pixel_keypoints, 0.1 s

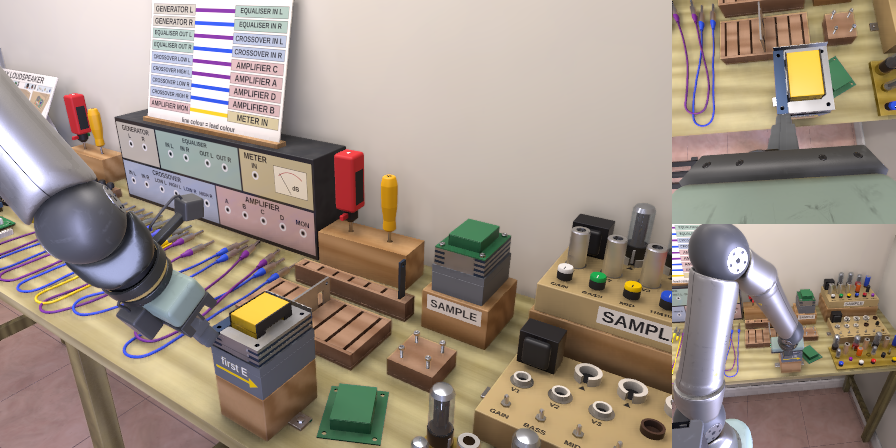R -156 131 688, 34 60 72, 79 23 -56, 0. Camera 539, -3 -91 -41

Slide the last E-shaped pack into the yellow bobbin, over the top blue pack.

R310577494361653495373662496
